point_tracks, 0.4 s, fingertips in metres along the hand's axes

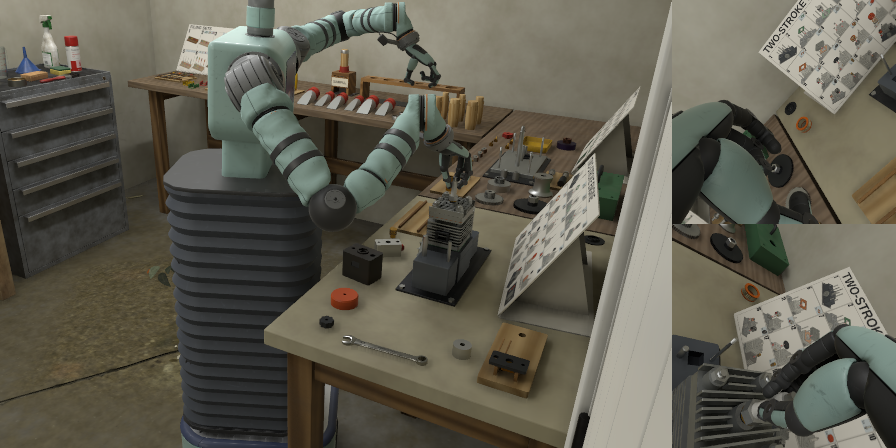R 266 -92 1372, 2 91 42, 92 -18 35, 4, tips 13 30 105, 18 44 105, 3 49 106. L 234 -375 1667, -3 91 40, -88 -21 41, 25, tips 14 -14 91, 13 -65 92, 5 -37 62. Base. Camera 694, 3 -91 -41
0: (455.8, 130.7, 1.321)
1: (447.9, 183.1, 1.367)
2: (457.1, 181.4, 1.376)
3 thumb: (0.013, 0.030, 0.105)
4 index: (0.018, 0.044, 0.105)
5 middle: (0.003, 0.049, 0.106)
10: (424.2, 41.2, 1.619)
11: (412.5, 85.4, 1.676)
12: (428.0, 87.4, 1.658)
13 thumb: (0.014, -0.014, 0.091)
14 index: (0.013, -0.065, 0.092)
15 middle: (0.005, -0.037, 0.062)
base: (0.000, 0.000, 0.000)

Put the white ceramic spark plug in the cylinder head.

0: (455.9, 131.3, 1.321)
1: (445.6, 184.1, 1.366)
2: (459.4, 181.4, 1.379)
3 thumb: (0.013, 0.022, 0.104)
4 index: (0.018, 0.055, 0.105)
5 middle: (0.003, 0.057, 0.105)
10: (424.4, 41.3, 1.619)
11: (412.6, 85.5, 1.676)
12: (428.2, 87.5, 1.657)
14 index: (0.013, -0.065, 0.091)
15 middle: (0.005, -0.037, 0.061)
